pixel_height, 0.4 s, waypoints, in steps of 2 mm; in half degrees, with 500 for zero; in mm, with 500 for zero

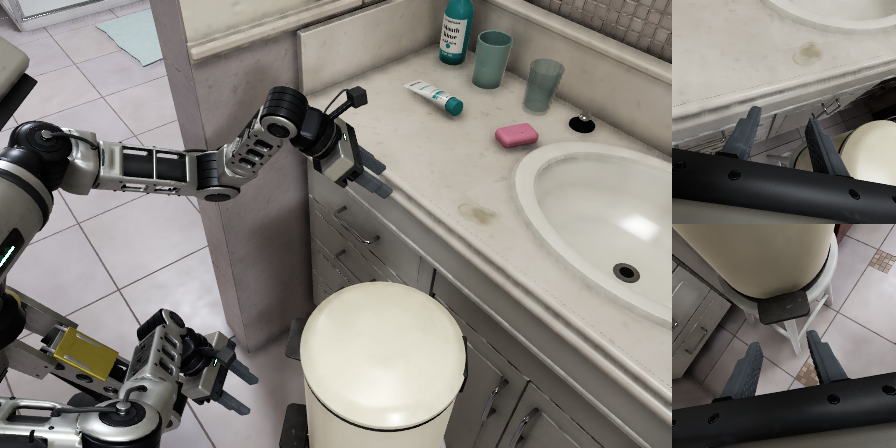R -162 933 491, 57 82 -8, -14 0 -99, 49. L 75 608 710, 72 68 8, 12 0 -99, 50. Camera 1530, 0 71 70, 100 0 0

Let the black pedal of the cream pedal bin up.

R243393300500500500500 L379178461
